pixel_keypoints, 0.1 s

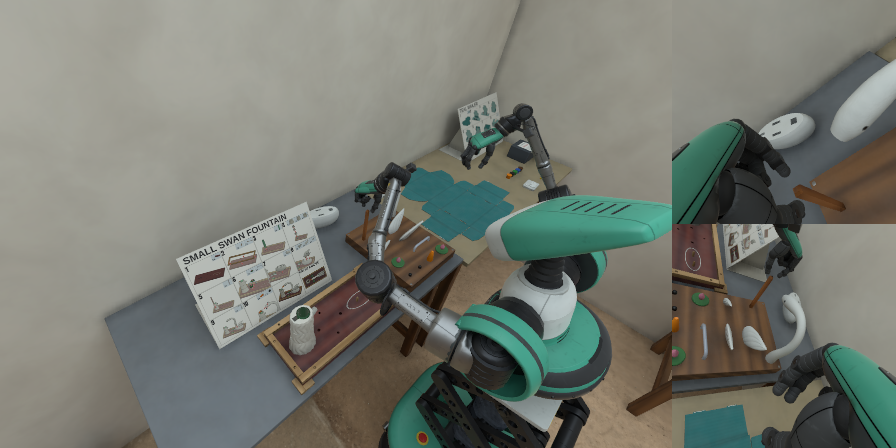R 506 -215 1180, -3 74 67, -100 1 -6, 31, tips 15 23 125, 23 69 125, 6 70 125, -10 40 66, -21 39 60. L 115 -63 1148, -4 74 67, 67 52 -53, 15, tips 15 -26 125, 15 -68 126, 6 -43 74, -10 -40 66, -21 -39 60. Base. Camera 889, 4 -74 -67

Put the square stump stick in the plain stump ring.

R648366500642411500631411500t500500500i500500500m500500500r500500500l500500500 L534437512533481514528476509t500500500i500500500m501500500r500500500l500500500 B500500500
